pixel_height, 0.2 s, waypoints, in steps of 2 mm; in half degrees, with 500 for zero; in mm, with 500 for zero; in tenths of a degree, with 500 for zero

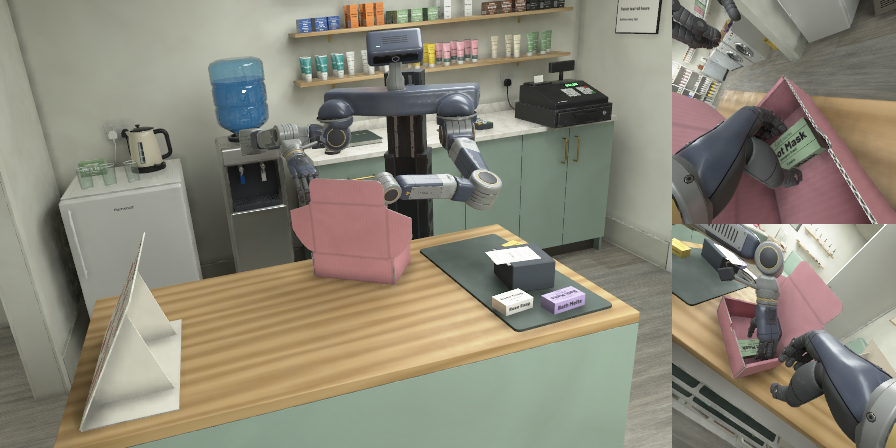R -111 522 1584, 8 98 -19, 39 -21 -90, 35, tips 15 22 124, 21 72 125, 4 72 126, -12 72 122, -27 74 109. L -15 662 1469, -7 98 -16, 92 0 -38, 67, tips 16 -5 124, 21 -88 125, 4 -88 125, -13 -88 122, -27 -87 110. Base. Camera 1555, -3 35 93, 100 8 0

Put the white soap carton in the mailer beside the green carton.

R313200517t500500500i500500501l500501499 L348242469500500500501t499500500i500499500m500500500r500500500l499498499 B500500500
